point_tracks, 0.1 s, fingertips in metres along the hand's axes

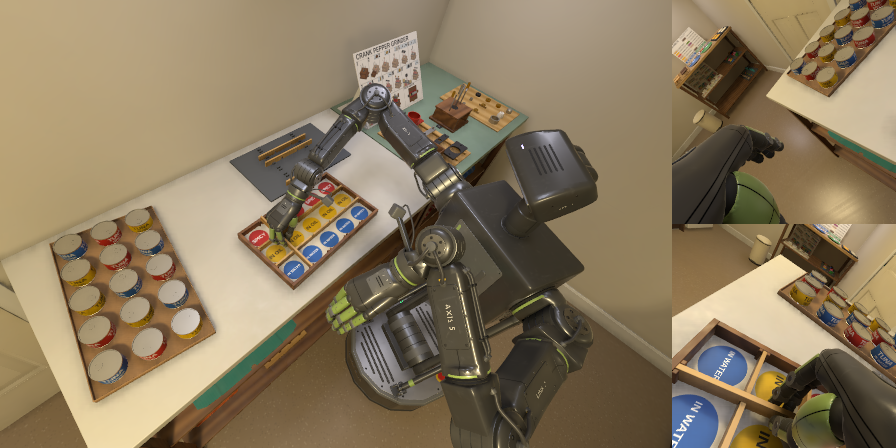R -155 50 963, -8 70 71, -70 46 -54, 2, tips 15 37 125, 25 53 126, 6 55 124, -10 42 56, -21 40 54. L 44 163 643, -12 59 80, 92 -23 31, 96, tips 15 12 123, 21 -106 124, 4 -106 125, -13 -107 122, -28 -104 102. Base. Camera 851, 12 -59 -80
0: (282.4, 210.6, 0.878)
1: (286.7, 237.7, 0.969)
2: (281.1, 241.2, 0.957)
3 thumb: (0.015, 0.037, 0.125)
4 index: (0.025, 0.053, 0.126)
5 middle: (0.006, 0.055, 0.124)
6 ring: (-0.010, 0.042, 0.056)
7 little: (-0.021, 0.040, 0.054)
10: (368.7, 276.3, 0.548)
11: (381.9, 294.8, 0.661)
12: (330.3, 312.5, 0.626)
13 thumb: (0.015, 0.012, 0.123)
14 index: (0.021, -0.106, 0.124)
15 middle: (0.004, -0.106, 0.125)
16 ring: (-0.013, -0.107, 0.122)
17 little: (-0.028, -0.104, 0.102)
base: (0.000, 0.000, 0.000)

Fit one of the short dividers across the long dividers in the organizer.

0: (282.4, 211.2, 0.881)
1: (286.6, 238.1, 0.972)
2: (281.4, 241.4, 0.961)
3 thumb: (0.016, 0.042, 0.123)
4 index: (0.024, 0.050, 0.125)
5 middle: (0.006, 0.053, 0.123)
6 ring: (-0.010, 0.042, 0.057)
7 little: (-0.020, 0.040, 0.054)
10: (368.3, 276.4, 0.548)
11: (381.6, 294.8, 0.662)
12: (330.0, 312.5, 0.626)
